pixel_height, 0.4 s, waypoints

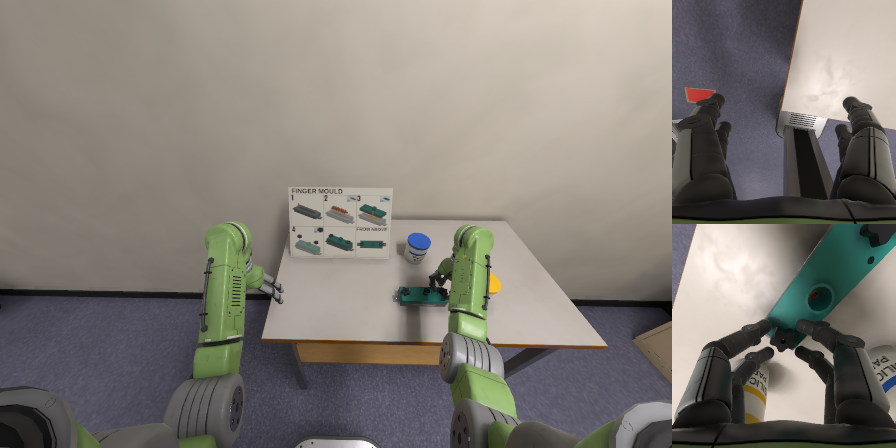R 377 697 428, 0 100 0, -61 0 79, 26, tips 19 -21 147, 18 21 147, -18 21 147, -18 -21 147. L -244 619 354, 0 100 0, 99 0 14, 126, tips 18 74 147, 18 -74 147, -18 -74 147, -18 74 147. Base. Camera 757, 0 67 74, 100 0 0

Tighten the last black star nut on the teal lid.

R443290060501398500497t500501500i500499500m500499500r500501500 L254297138 B500500500
